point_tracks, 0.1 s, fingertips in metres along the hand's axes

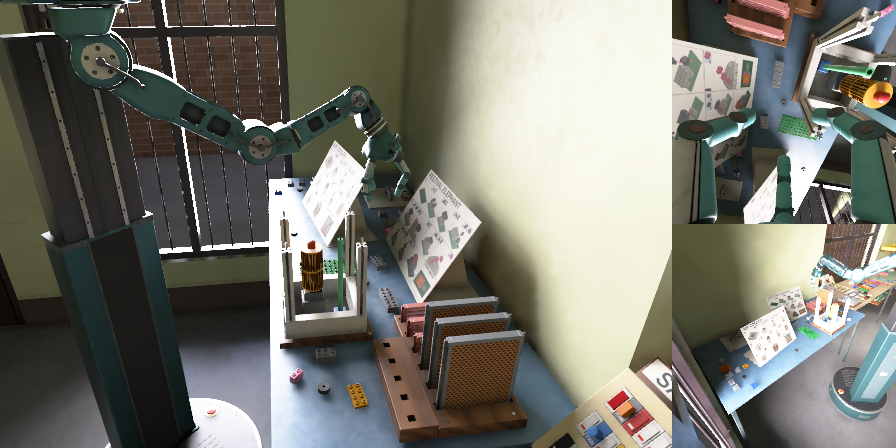R 116 -88 1211, 1 90 44, -99 -6 14, 75, tips 0 -46 152, 40 23 153, -39 23 152. Base. Camera 1565, -1 -90 -44
0: (380.9, 145.4, 1.158)
1: (397.3, 190.5, 1.204)
2: (361.2, 188.7, 1.217)
3 thumb: (0.000, -0.046, 0.152)
4 index: (0.040, 0.023, 0.153)
5 middle: (-0.039, 0.023, 0.152)
base: (0.000, 0.000, 0.000)

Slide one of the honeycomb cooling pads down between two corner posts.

0: (380.8, 145.5, 1.156)
1: (397.4, 190.6, 1.203)
2: (361.0, 188.8, 1.216)
3 thumb: (0.000, -0.047, 0.152)
4 index: (0.039, 0.023, 0.153)
base: (0.058, -0.002, -0.070)
